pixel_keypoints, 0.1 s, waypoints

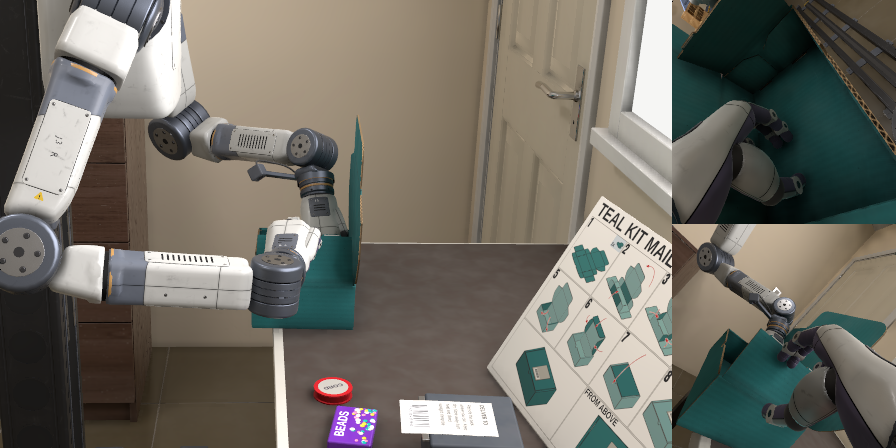R -70 61 1553, 12 39 91, 2 -92 39, 54, tips 15 13 125, 23 82 125, 6 81 125, -10 40 66, -22 39 60. L -35 90 1761, 4 94 34, -13 -33 93, 41, tips 18 -18 124, 24 -74 125, 6 -75 125, -10 -40 66, -21 -39 59. Base. Camera 720, 3 -94 -35

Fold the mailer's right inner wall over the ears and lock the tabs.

R437507527453604514456531525t500494500i501512499m500506500r500500500l500500500 L476484503480571504484592501t492502500i500500500m500500500r500500500l500500500 B500500500
